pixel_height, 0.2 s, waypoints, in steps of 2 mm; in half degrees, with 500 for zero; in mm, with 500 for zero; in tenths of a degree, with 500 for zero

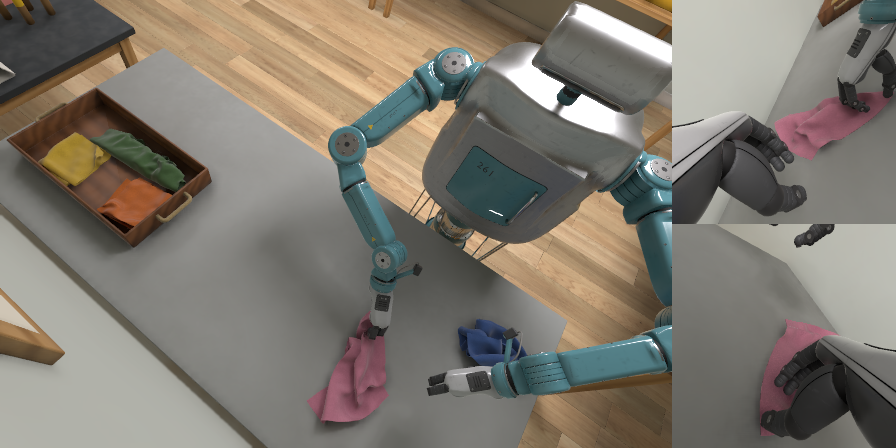R 225 976 237, 0 100 -3, -13 -3 -99, 32, tips 14 23 125, 21 70 125, 4 70 126. L 347 860 73, -9 100 -2, 98 9 15, 30, tips 15 -25 124, 21 -69 125, 4 -69 125. Base. Camera 1792, 10 87 48, 99 -12 0

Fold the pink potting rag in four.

R374321406500500500492t501509498i500496499m500497499 L442383466500500500499t500500500i500499501m500501500 B500500500
